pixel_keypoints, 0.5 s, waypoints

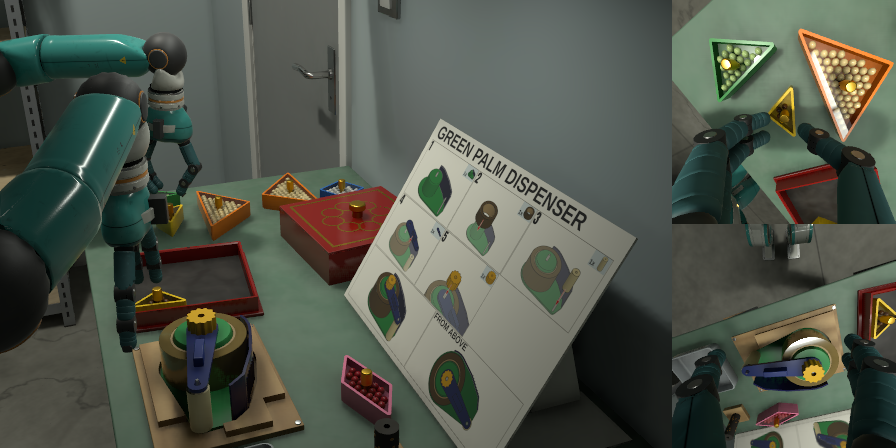R -231 91 911, 1 91 42, -8 -42 90, 126, tips 0 -75 146, 12 74 147, -12 74 147. L -297 -68 1388, -7 90 43, 98 15 -16, 30, tips 0 24 146, 12 -23 147, -12 -23 147. Base. Camera 603, -1 -91 -42

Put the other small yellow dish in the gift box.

L333371509343467510327463508t500489500i500509500m500509500 B500500500
